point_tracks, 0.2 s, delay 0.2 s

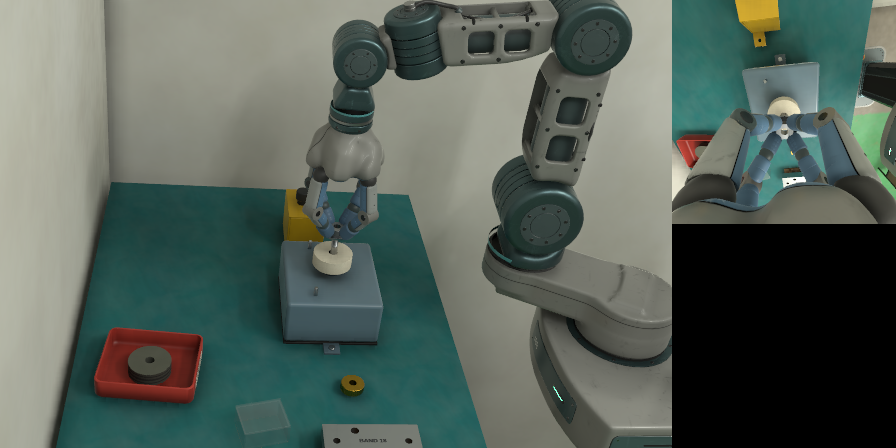R 2 -2 1290, -11 83 55, 71 45 -54, 17, tips 0 -17 157, 18 0 157, 0 19 157, -18 0 157. Base. Camera 870, 11 -83 -55
0: (345.7, 148.7, 1.224)
1: (327.0, 215.5, 1.300)
2: (345.4, 227.3, 1.280)
3: (0.000, -0.017, 0.157)
4: (0.018, 0.000, 0.157)
5: (0.000, 0.019, 0.157)
6: (-0.018, 0.000, 0.157)
base: (0.000, 0.000, 0.000)

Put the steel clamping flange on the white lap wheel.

0: (345.2, 150.8, 1.226)
1: (330.2, 219.6, 1.298)
2: (341.3, 226.7, 1.286)
3: (0.000, -0.002, 0.150)
4: (-0.005, 0.000, 0.144)
5: (0.000, -0.003, 0.145)
6: (0.003, 0.000, 0.145)
